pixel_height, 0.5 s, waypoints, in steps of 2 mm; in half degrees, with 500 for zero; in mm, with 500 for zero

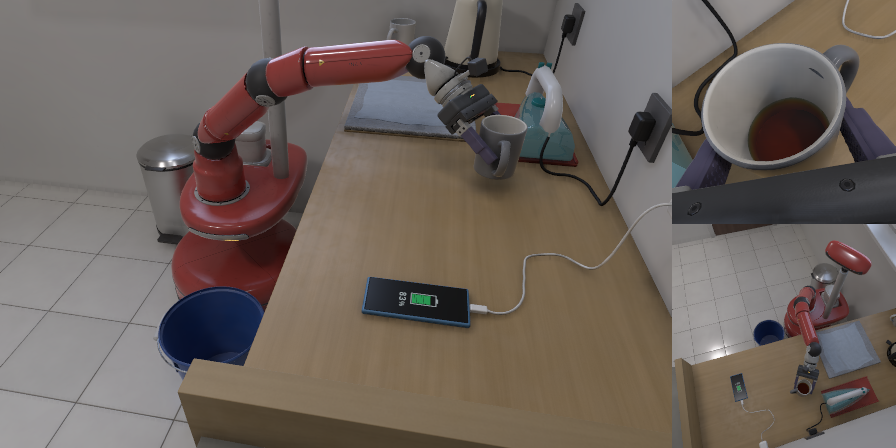R 305 431 786, 61 55 -57, -68 0 -73, 78. Camera 1268, 0 61 79, 100 0 0

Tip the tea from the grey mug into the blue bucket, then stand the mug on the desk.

R497143422500500499490
